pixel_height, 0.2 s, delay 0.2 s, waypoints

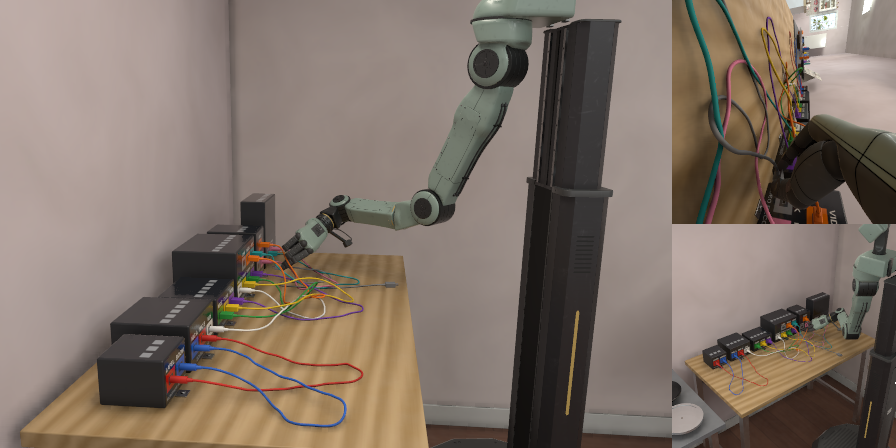R -146 475 1672, -76 66 -1, -9 -12 -99, 6, tips 19 37 149, 22 71 151, 8 54 75, -13 51 67. Base. Camera 525, 0 20 98, 100 -1 0

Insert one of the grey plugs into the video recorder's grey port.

R282263050500500500494t502511498i501490497m500500500r500500501 B500500500
